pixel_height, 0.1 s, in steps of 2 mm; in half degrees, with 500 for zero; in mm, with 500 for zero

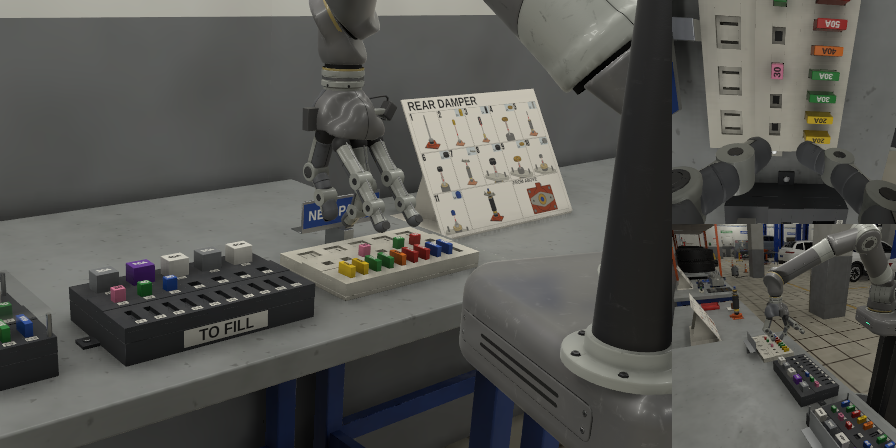R 20 347 1216, 2 100 -3, 62 -3 -78, 20, tips 0 -22 176, 30 123 159, 0 20 178, -30 124 157. Camera 1317, 1 29 96, 100 -4 0

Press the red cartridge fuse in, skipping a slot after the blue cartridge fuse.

R365203485500500500501t500500500i500502499m500500500r500500500
